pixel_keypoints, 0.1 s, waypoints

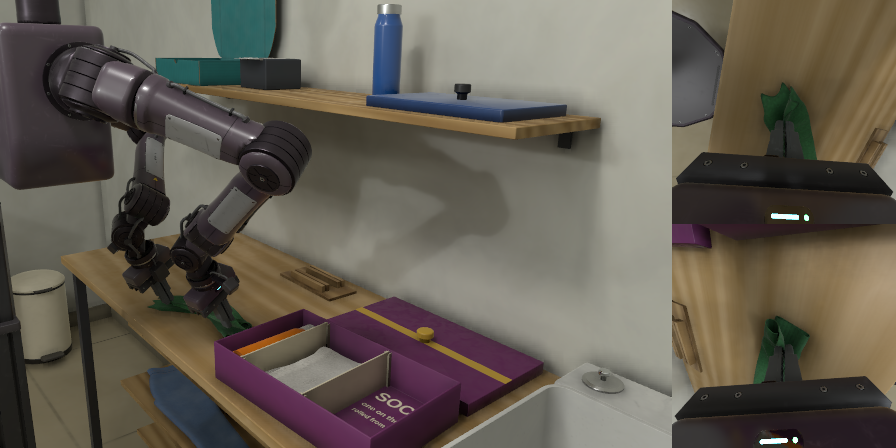R -235 210 1319, 24 76 60, -54 62 -57, 2. L -400 173 1433, 23 77 60, 54 -61 58, 2. Base. Camera 607, 2 -96 -28

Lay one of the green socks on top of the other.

R372584500394637499389645502 L310552500333605498329610501 B500500500
